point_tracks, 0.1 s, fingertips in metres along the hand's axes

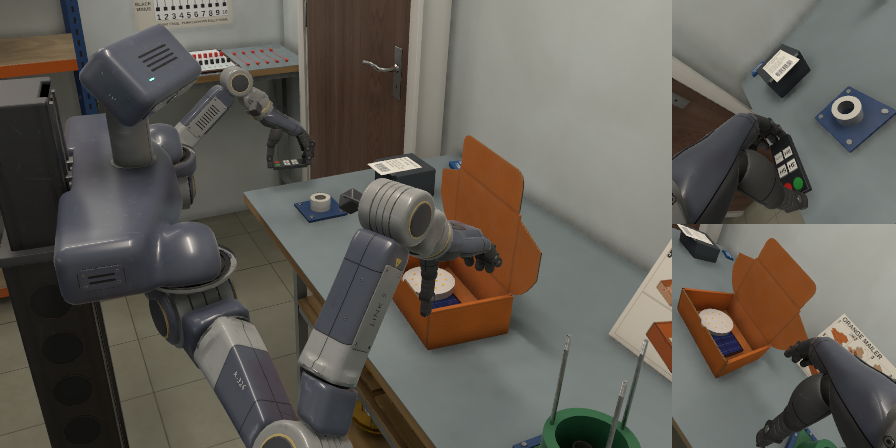R 164 85 954, 15 79 59, 66 -53 54, 96, tips 15 -12 123, 21 106 124, 4 106 125, -13 107 122, -28 104 102. L -117 -157 1660, 1 88 47, -97 12 -21, 81, tips 15 0 125, 21 -95 126, 4 -97 125, -13 -92 121, -28 -93 108. Base. Camera 727, 0 -88 -47
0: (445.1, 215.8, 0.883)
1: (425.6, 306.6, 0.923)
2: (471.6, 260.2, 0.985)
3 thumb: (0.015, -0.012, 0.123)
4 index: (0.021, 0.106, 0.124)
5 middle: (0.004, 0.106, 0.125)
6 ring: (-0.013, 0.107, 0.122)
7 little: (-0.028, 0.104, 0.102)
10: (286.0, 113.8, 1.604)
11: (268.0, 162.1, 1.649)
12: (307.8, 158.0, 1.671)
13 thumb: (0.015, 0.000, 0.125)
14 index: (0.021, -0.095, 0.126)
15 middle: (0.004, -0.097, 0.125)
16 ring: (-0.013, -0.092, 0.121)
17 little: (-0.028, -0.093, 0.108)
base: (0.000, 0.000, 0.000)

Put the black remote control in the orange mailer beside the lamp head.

0: (445.3, 216.1, 0.883)
1: (425.8, 306.8, 0.923)
2: (471.8, 260.4, 0.985)
3 thumb: (0.015, -0.013, 0.123)
5 middle: (0.004, 0.107, 0.125)
10: (292.9, 108.4, 1.564)
11: (277.1, 157.7, 1.611)
12: (311.9, 154.2, 1.629)
13 thumb: (0.016, -0.013, 0.126)
14 index: (0.021, -0.087, 0.127)
15 middle: (0.004, -0.094, 0.125)
16 ring: (-0.013, -0.091, 0.121)
17 little: (-0.028, -0.093, 0.107)
